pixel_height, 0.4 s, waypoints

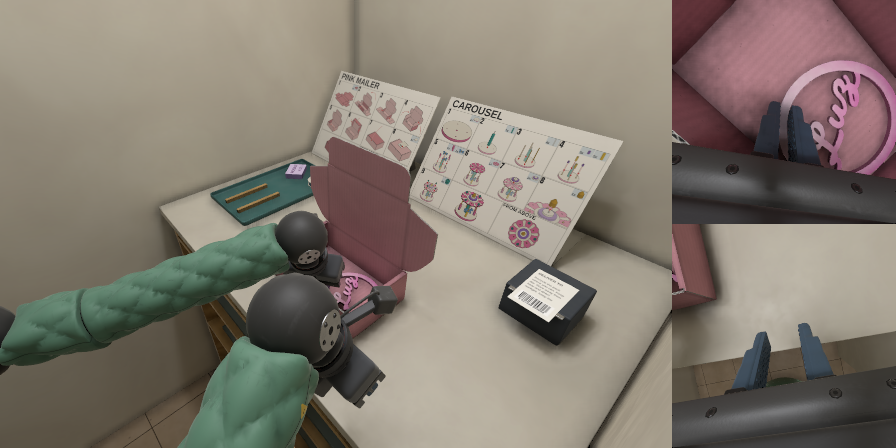R 18 469 292, 32 91 28, 66 0 -75, 30. L -47 571 564, 10 93 36, 96 0 -27, 10. Base. Camera 589, -2 58 81, 100 3 0

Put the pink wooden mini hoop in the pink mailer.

R358375120500500500500 L320285022500500500515
